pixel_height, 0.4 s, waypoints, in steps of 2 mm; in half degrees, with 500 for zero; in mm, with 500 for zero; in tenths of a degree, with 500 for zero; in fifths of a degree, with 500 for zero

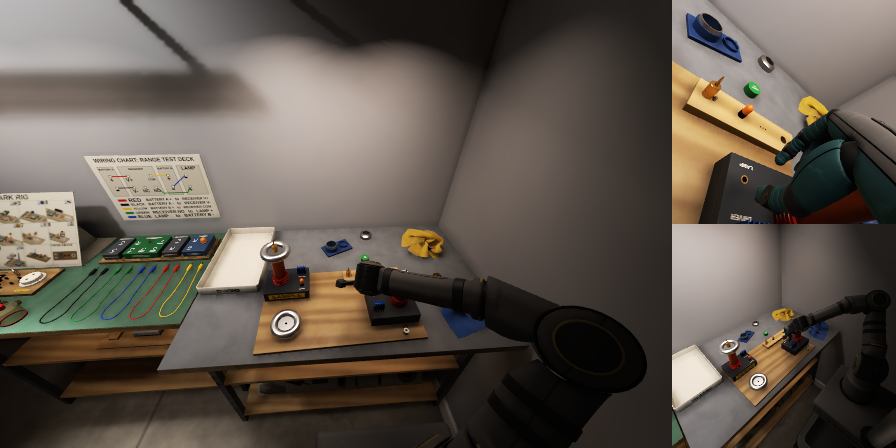R 116 546 459, 9 99 10, 34 -12 93, 14, tips 13 20 104, 13 58 106, 5 37 62. Base. Head -3 34. Camera 1512, 0 56 83, 100 0 0

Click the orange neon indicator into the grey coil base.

R372278473518551530501t500500500i500500500m500500500 B500500500 E499500
